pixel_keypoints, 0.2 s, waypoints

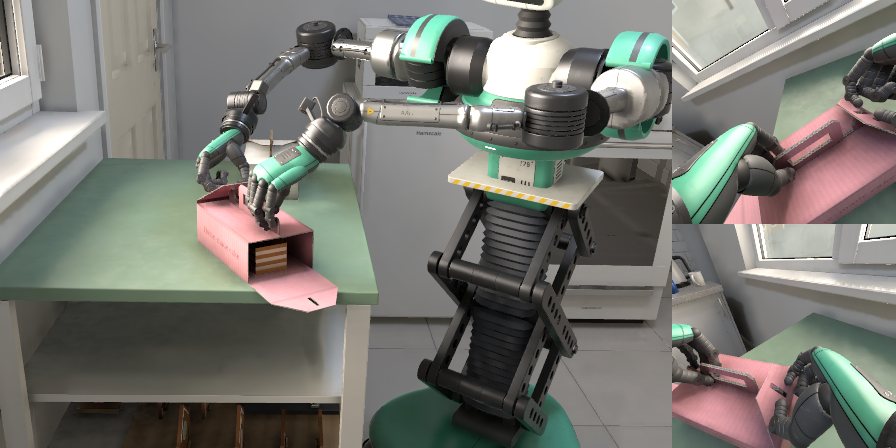R -195 -56 1300, 34 91 -26, -84 16 -52, 10, tips 18 29 106, 18 65 107, 7 43 74, -10 40 66, -21 39 60. L -119 -12 1195, -18 88 45, 88 -6 48, 0, tips 17 -43 124, 20 -56 123, 5 -42 117, -13 -57 121, -28 -55 109. Base. Camera 506, 4 -93 -36

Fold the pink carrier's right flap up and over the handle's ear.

R378383498405466501388470499t501499500i500501500m500500500r500500500l501500500 L439396501434491503423492503t497470484i500524487m500499502r499497502l500499500 B500500500
